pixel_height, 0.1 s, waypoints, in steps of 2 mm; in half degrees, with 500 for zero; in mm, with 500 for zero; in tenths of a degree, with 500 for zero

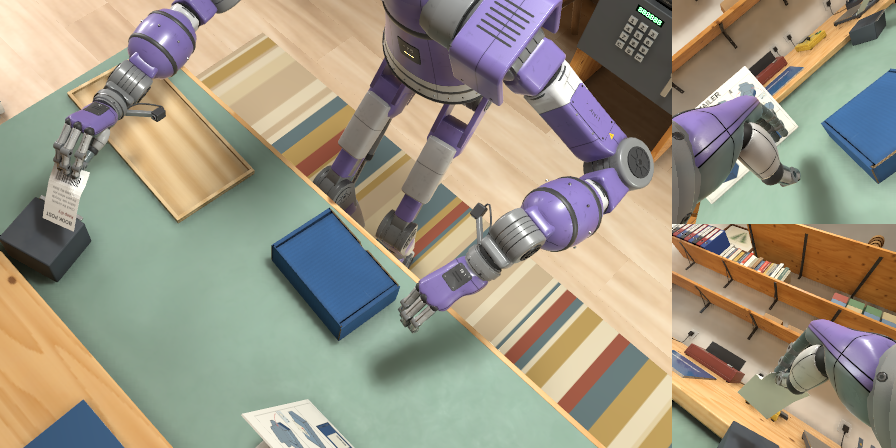R -385 1229 793, -34 47 -81, -18 -88 -44, 0, tips 15 42 123, 21 52 125, 4 52 125, -12 50 120. L 245 1261 556, -18 98 -10, 84 20 49, 52, tips 15 -14 125, 21 -80 125, 4 -80 125, -13 -81 121. Base. Camera 2167, 6 87 50, 100 -7 0

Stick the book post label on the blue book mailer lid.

R074170469501501499500t503508498i500492497m500497499r500500500 L421307453500500500501t500500500i500500500r500500500 B453448593
